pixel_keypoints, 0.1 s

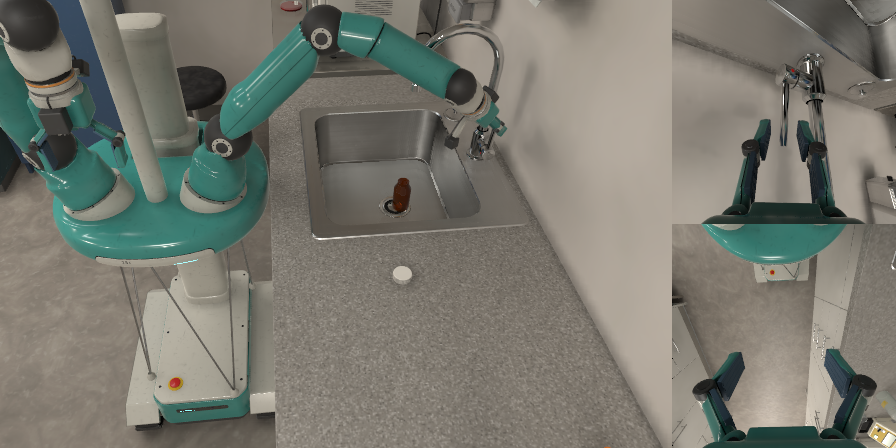R -394 -93 811, -1 71 71, 99 -7 8, 96. L 374 -236 1213, 55 17 82, -60 -61 53, 34. Camera 1741, 1 -71 -71

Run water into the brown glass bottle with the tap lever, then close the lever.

R225313500216415500291408500 L643329518651347516667364516
